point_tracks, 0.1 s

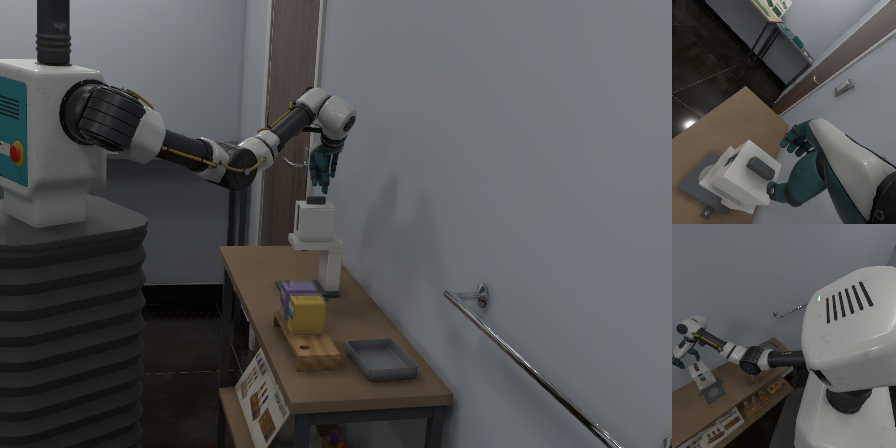R -39 -100 2149, 0 95 32, -29 -31 90, 54, tips 15 12 124, 21 81 125, 4 81 125, -12 82 122, -27 84 109. Base. Camera 751, 8 -96 -26
0: (319.2, 137.1, 2.110)
1: (323.8, 187.4, 2.115)
2: (315.7, 179.6, 2.182)
3: (0.015, 0.012, 0.124)
4: (0.021, 0.081, 0.125)
5: (0.004, 0.081, 0.125)
6: (-0.012, 0.082, 0.122)
7: (-0.027, 0.084, 0.109)
base: (0.000, 0.000, 0.000)

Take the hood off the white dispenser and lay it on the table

0: (319.1, 137.1, 2.108)
1: (323.6, 187.6, 2.114)
2: (315.5, 179.7, 2.181)
4: (0.021, 0.082, 0.125)
